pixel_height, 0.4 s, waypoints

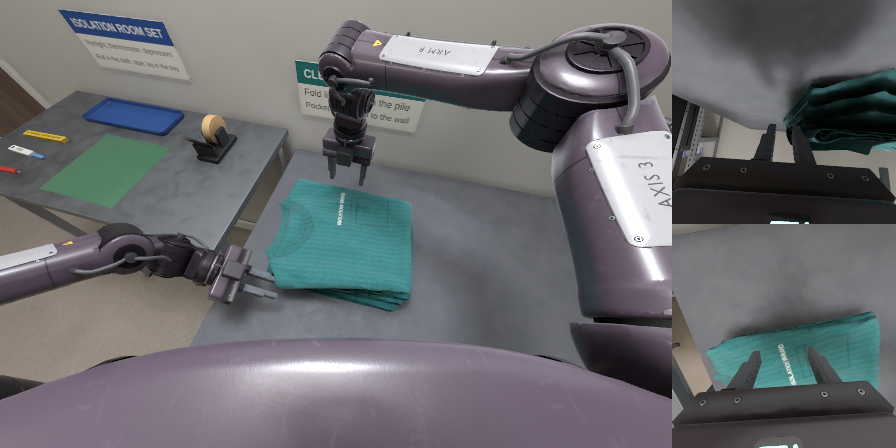R 30 455 435, 0 100 0, 95 0 -31, 66. L -139 531 170, 84 52 -13, 16 -1 99, 22. Base. Head 0 57. Camera 602, 0 84 54, 100 0 0

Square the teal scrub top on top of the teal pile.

R346176146500500500500 L273287070 B500500500
